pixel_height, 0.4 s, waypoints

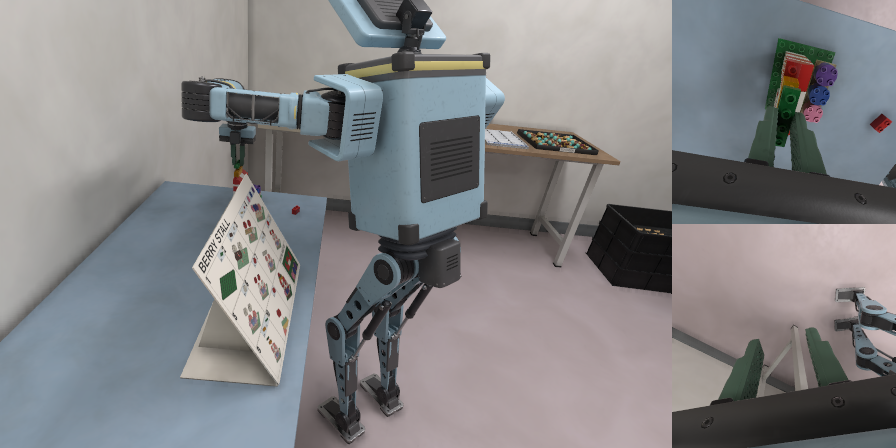R 237 498 1703, 0 100 1, 70 1 -72, 44. L -284 527 1368, 0 100 0, 100 0 -2, 15. Base. Camera 681, 5 47 88, 100 -9 0

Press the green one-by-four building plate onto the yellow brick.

R381137183 L237163145499500501486 B500500500
